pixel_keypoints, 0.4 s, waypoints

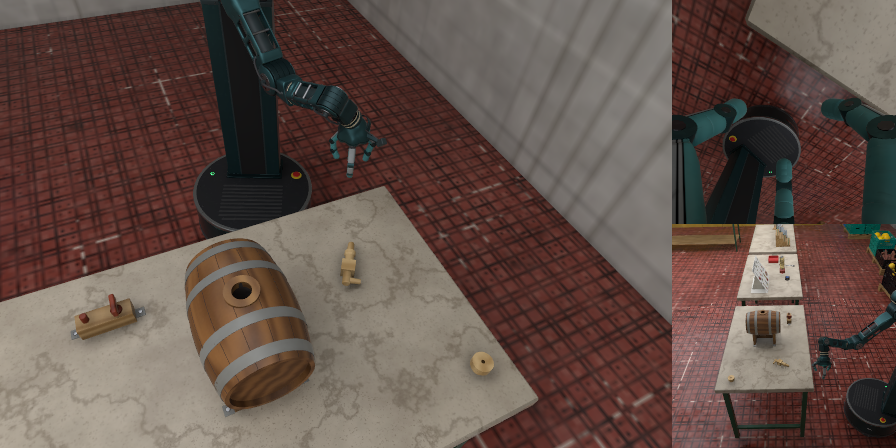R 44 -187 1393, -5 64 76, -90 30 -32, 83, tips 0 -50 152, 43 25 152, -43 25 152. Base. Camera 1015, 6 -64 -76

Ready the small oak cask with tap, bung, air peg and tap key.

R518358501531398502497412500t500500500i500500500m500500500 B520500495
